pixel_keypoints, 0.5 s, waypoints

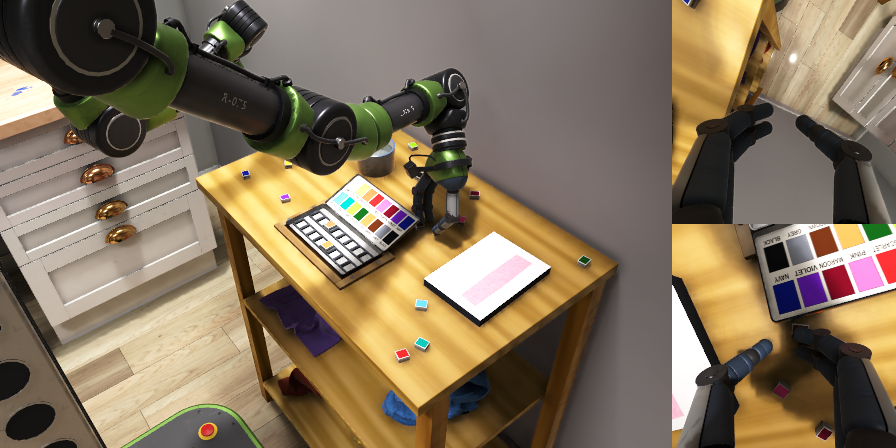R 179 -5 1145, -16 83 54, -43 -55 72, 24, tips 0 -21 145, 12 19 146, -12 20 147. L -234 -253 1409, 6 76 65, -84 -31 44, 25, tips 0 22 145, 12 -20 146, -12 -20 146. Base. Camera 771, -6 -76 -65

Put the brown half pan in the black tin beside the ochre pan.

R622408503616501504599480506t500500500i500503502m500500500 L389263500t500500500i500500500m500500500 B500500500
